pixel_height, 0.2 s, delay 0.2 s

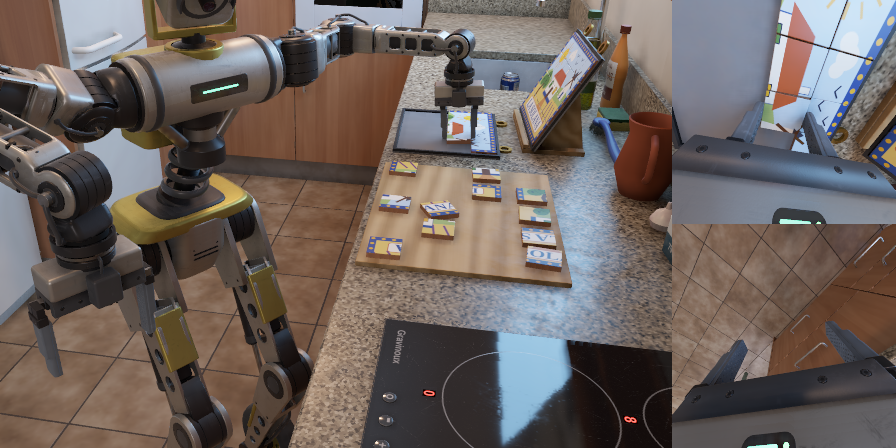R -275 512 654, 0 100 0, 72 0 69, 110. L 299 560 1524, 9 100 -2, 98 -9 -16, 55. Base. Camera 584, 1 47 88, 100 -1 0

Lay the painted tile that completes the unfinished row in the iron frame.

L458131027500500499512
